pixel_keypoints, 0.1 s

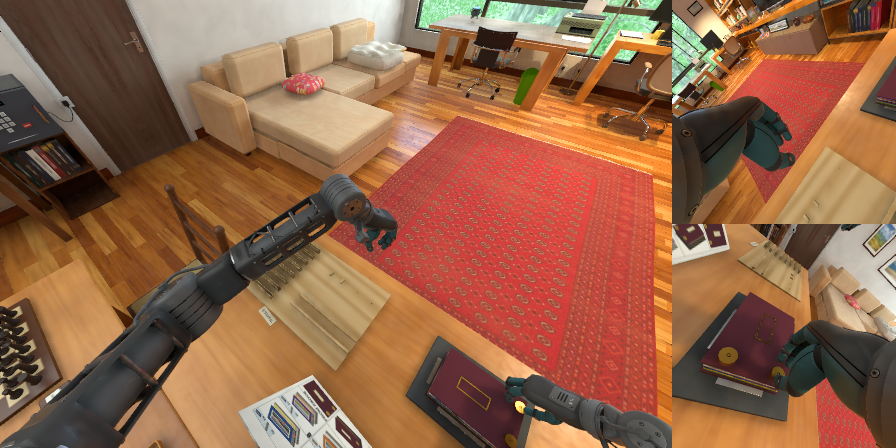R 443 430 603, 1 66 75, -64 -57 51, 22, tips 16 32 122, 23 69 125, 6 69 125, -10 40 63. L 108 57 668, -3 67 74, -90 30 -31, 20, tips 15 -29 125, 24 -64 126, 6 -65 125, -10 -41 66. Base. Camera 818, 0 -66 -75

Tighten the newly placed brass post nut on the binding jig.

R713758505696779508669760500t500485502i500501500m500501500r500500503 L548484500533535500546528500t500500500r500500500 B500500500
